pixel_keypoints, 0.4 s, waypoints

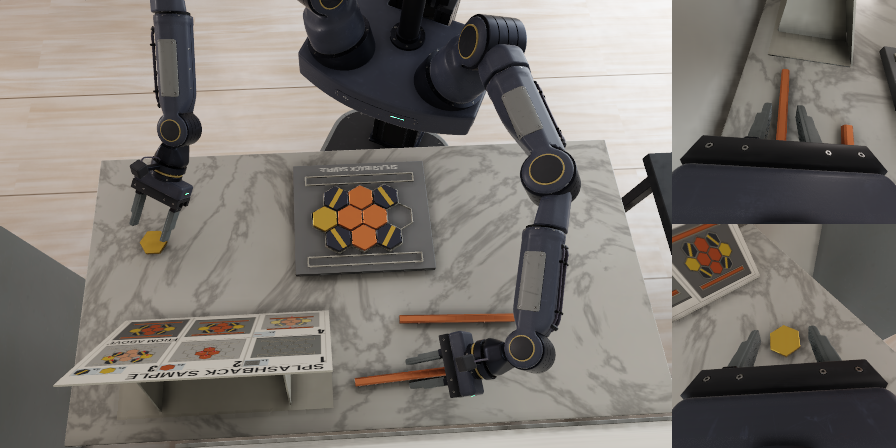R -392 7 1108, -37 87 31, -88 -44 16, 67. L 151 285 1004, -78 31 53, -12 -92 37, 33. Base. Camera 1091, 1 -37 -93

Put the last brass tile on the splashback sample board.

R330443520333531519299504519 L635704500 B500500500
